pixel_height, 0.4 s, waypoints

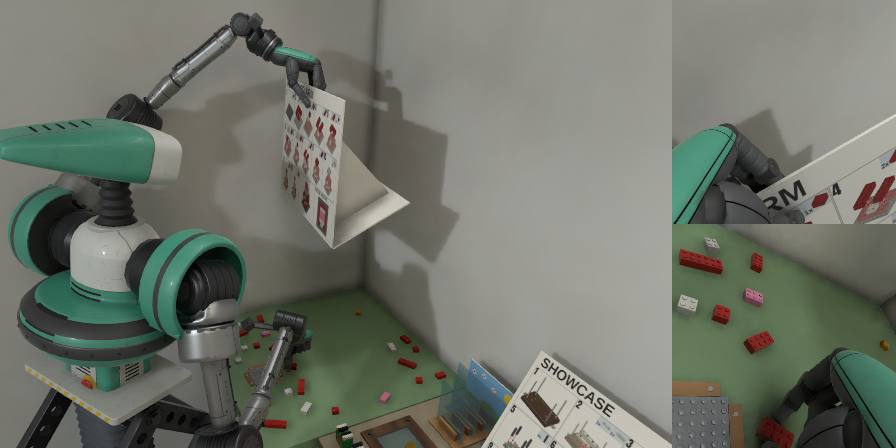R -92 861 1139, -1 100 3, 6 -3 100, 10, tips 15 29 124, 15 64 126, 6 44 65, -10 42 58, -22 41 52. L -45 204 1206, 28 92 -29, -95 22 -21, 0, tips 16 -35 124, 21 -48 125, 4 -46 123, -12 -44 121, -28 -49 109. Base. Camera 878, 1 38 92, 100 -3 0

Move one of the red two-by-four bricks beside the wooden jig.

R289360020500499500501t500500500i500500500m500500506r500498507l500499505 L312100675500500500500t503473488i497522488m501513490r500502499l500500500
